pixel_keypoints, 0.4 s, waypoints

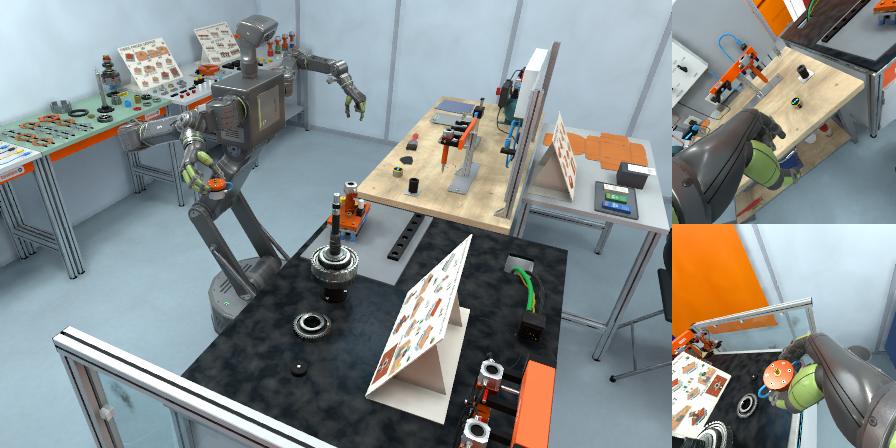R -330 -108 1298, 69 72 -4, -50 44 -75, 44, tips 14 16 124, 23 77 125, 5 73 125, -10 43 56, -22 41 51. L 87 -494 2205, -3 84 53, -84 -32 45, 34, tips 15 -13 124, 15 -80 125, 6 -43 74, -10 -40 66, -21 -39 60. Base. Camera 1834, 3 -84 -54

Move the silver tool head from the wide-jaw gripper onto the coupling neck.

R348392500384433496372444504t503524495i499486497m500491498r500499501l501499501 L519300500512336501524340499t500500500i501501499m500500500r500500500l500500500 B513526477
